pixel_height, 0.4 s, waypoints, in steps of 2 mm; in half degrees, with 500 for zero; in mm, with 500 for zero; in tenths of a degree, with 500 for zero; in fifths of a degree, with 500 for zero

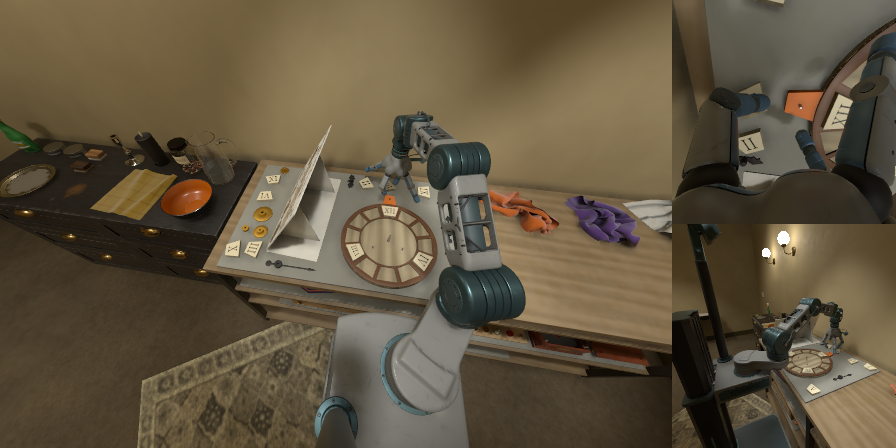R 222 663 651, -1 100 -1, -70 -1 -72, 56, tips 0 -38 157, 122 0 140, 0 38 158, -123 0 139. Base. Head 10 55. Camera 1557, 0 82 57, 100 0 0

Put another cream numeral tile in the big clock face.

R389177445502525499499t500500500i502500498m500500500r499500499 B500500500
